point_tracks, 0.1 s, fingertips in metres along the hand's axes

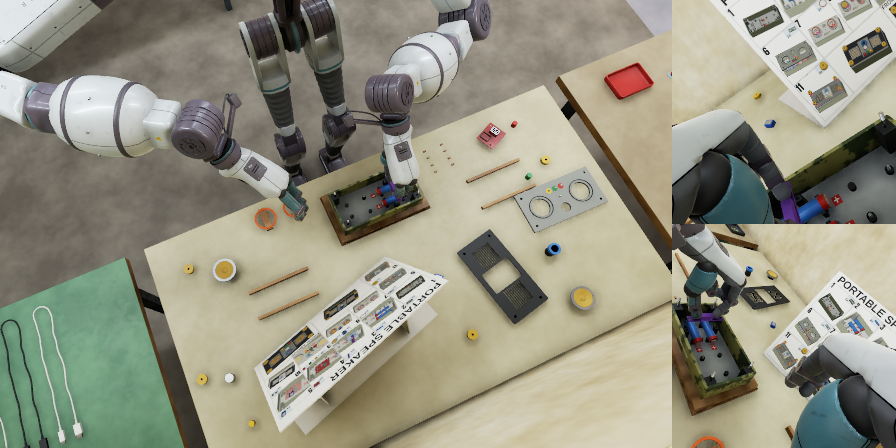R -138 -67 1067, 1 30 95, 86 49 -17, 119, tips 21 -14 152, 30 130 154, 6 130 155. L 146 -99 1185, 2 31 95, -41 -86 29, 11, tips 21 -35 153, 24 -79 155, 9 -56 80. Base. Camera 1185, -1 -31 -95
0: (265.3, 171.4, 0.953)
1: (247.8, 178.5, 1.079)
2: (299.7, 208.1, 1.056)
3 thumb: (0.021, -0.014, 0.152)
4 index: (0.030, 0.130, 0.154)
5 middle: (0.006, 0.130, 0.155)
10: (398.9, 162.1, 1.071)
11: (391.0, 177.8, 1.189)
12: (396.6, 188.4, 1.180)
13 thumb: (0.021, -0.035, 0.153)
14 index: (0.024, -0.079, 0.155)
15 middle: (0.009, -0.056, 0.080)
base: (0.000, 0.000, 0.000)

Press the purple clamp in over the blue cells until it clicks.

0: (265.1, 171.7, 0.953)
1: (247.6, 178.7, 1.079)
2: (299.4, 208.2, 1.056)
3 thumb: (0.021, -0.013, 0.152)
10: (399.1, 162.5, 1.072)
11: (391.8, 180.0, 1.189)
12: (395.4, 186.8, 1.183)
13 thumb: (0.021, -0.041, 0.152)
14 index: (0.024, -0.075, 0.154)
15 middle: (0.009, -0.055, 0.081)
